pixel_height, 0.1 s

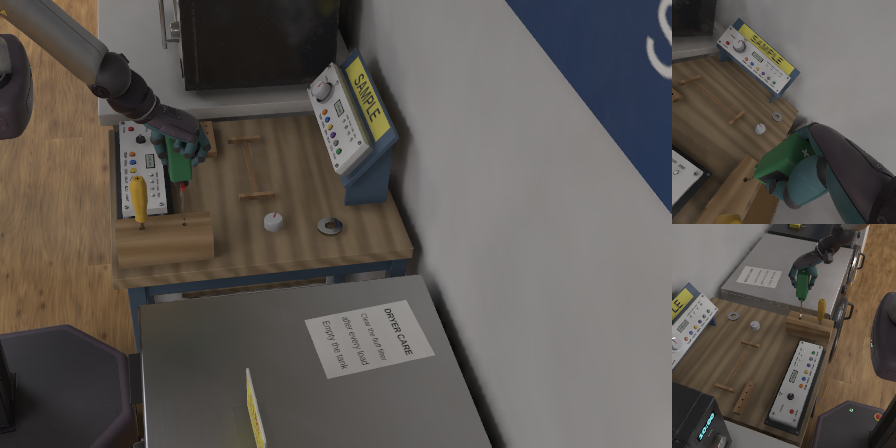R -243 969 1304, -2 100 3, 95 1 30, 36, tips 20 21 124, 23 72 125, 6 72 126, -10 43 56, -22 42 51. Base. Camera 1209, 3 65 76, 100 -5 0

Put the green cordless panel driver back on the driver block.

R179158238501503501485t502539485i498480494m500480492r500500500l501499501 B500500500
